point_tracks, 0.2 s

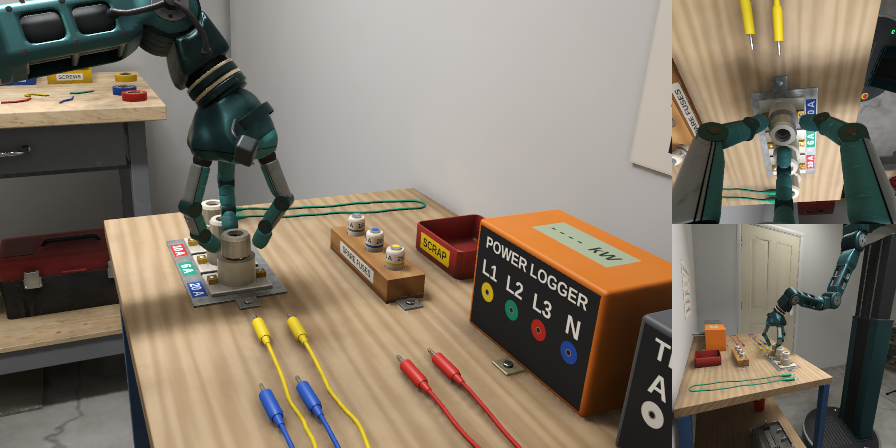R -116 10 749, -3 93 36, -97 -11 20, 43, tips 0 -30 153, 26 15 152, -26 15 152. Base. Camera 347, 3 -93 -36
0: (230.7, 127.8, 0.705)
1: (259.6, 234.5, 0.743)
2: (207.5, 228.2, 0.755)
3: (0.000, -0.030, 0.153)
4: (0.026, 0.015, 0.152)
5: (-0.026, 0.015, 0.152)
base: (0.000, 0.000, 0.000)

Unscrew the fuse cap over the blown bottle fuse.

0: (230.9, 127.0, 0.707)
1: (252.5, 238.1, 0.730)
2: (216.3, 223.6, 0.769)
4: (0.025, 0.015, 0.152)
5: (-0.026, 0.015, 0.153)
